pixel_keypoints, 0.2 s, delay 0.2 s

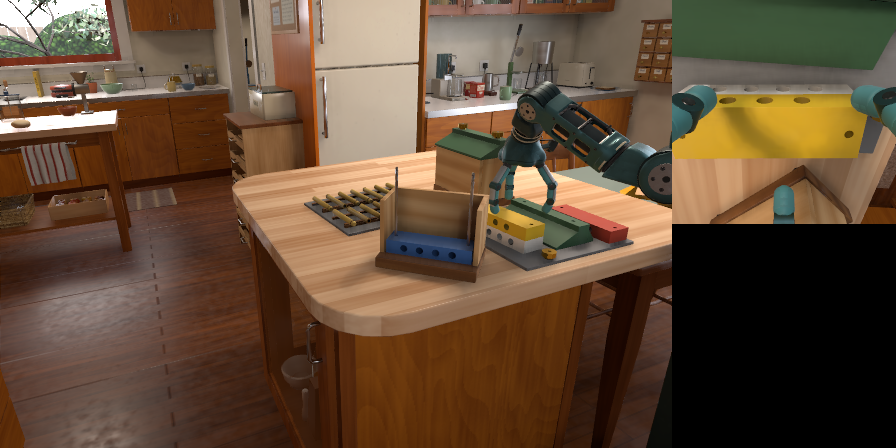R 411 -49 1092, 3 93 36, -6 36 -93, 109, tips 0 -63 153, 54 31 153, -55 32 153. Base. Camera 1377, -3 -93 -37

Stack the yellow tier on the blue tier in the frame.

R683393502669456505687485499t500500500i500500500m500500500 B500500500
